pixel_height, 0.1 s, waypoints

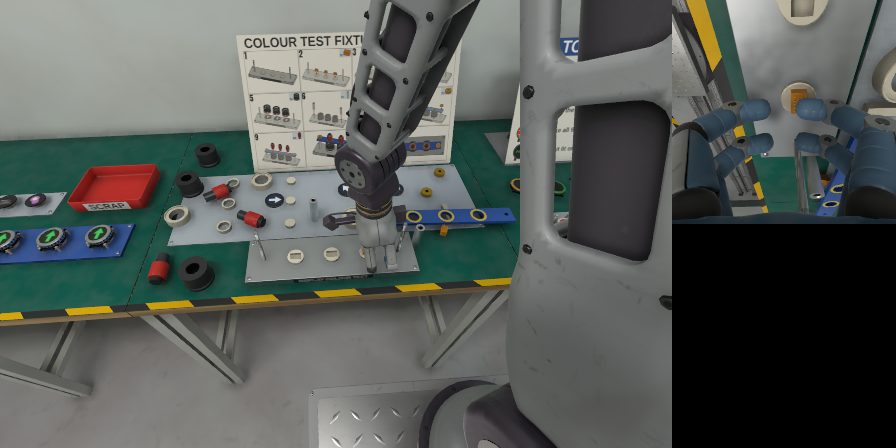R 86 517 341, 15 99 2, -7 -1 100, 20, tips 18 -18 130, 18 18 129, -18 18 131, -18 -18 131. Base. Head -4 51. Camera 546, 0 78 63, 100 0 0

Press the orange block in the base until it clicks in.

R376257017500499500501t500500500i500500501m500501500r500499500 B500500500 E501500
